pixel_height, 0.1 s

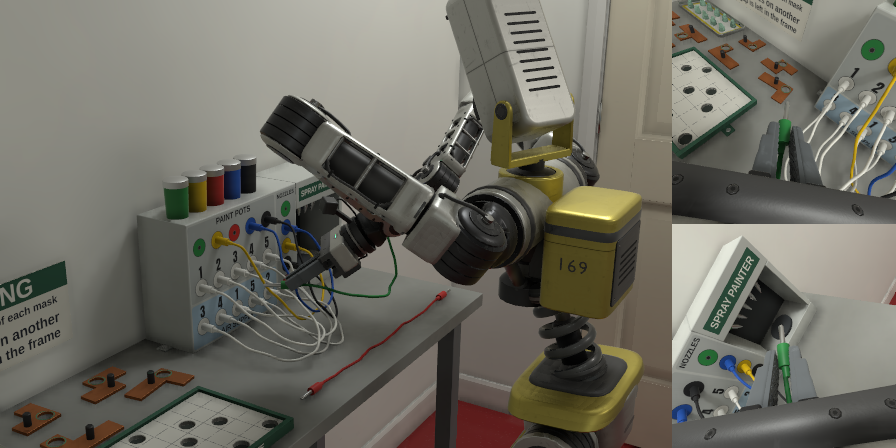R 87 547 1773, -52 50 69, 82 51 25, 13. L -76 566 1437, -82 57 0, 0 0 100, 13. Base. Camera 756, 0 31 95, 100 0 0

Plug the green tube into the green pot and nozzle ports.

R367205226496485511487 L285270204500515500487 B500500500
